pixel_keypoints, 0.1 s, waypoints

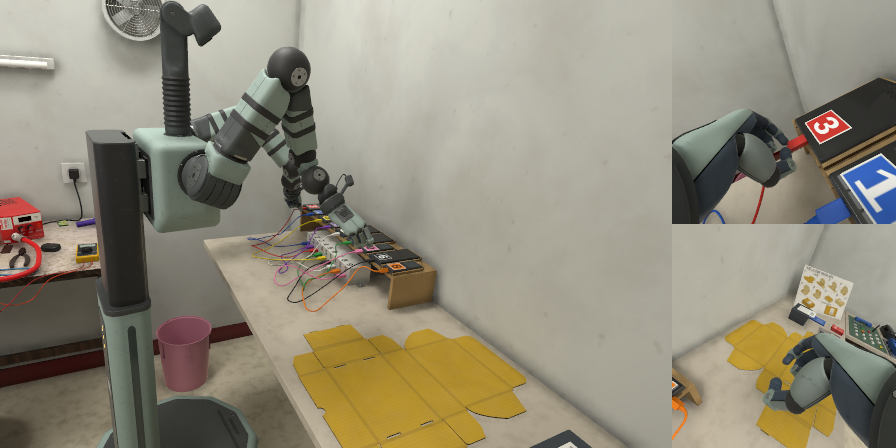R 71 52 1100, 36 77 54, 51 32 -80, 14, tips 14 21 90, 14 58 92, 5 37 63, -8 34 55. L -141 -56 1741, 34 78 53, 52 32 -80, 0, tips 11 -33 89, 15 -49 92, 6 -36 60, -8 -34 53. Base. Camera 647, 8 -94 -33

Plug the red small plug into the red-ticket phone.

R511473499523526502532534497t500500500i500500500m500500500r501500499 L452440500465479500463476500t504496498i501506497m500500498r500500499 B500500500
